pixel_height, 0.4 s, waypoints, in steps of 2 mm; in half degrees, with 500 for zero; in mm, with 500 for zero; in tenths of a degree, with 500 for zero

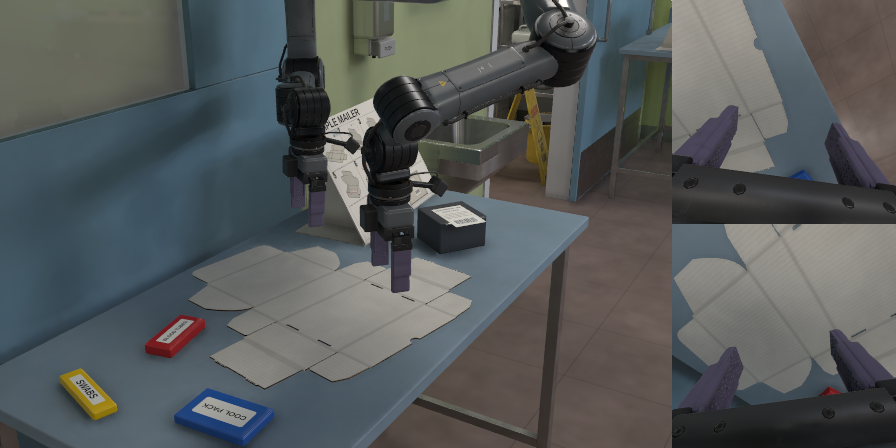R -69 552 1462, -5 100 2, 36 3 -93, 94. L 76 548 1169, 0 100 0, 25 0 -97, 94. Base. Camera 1574, -1 37 93, 100 2 0

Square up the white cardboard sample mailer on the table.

R337203513498514494500
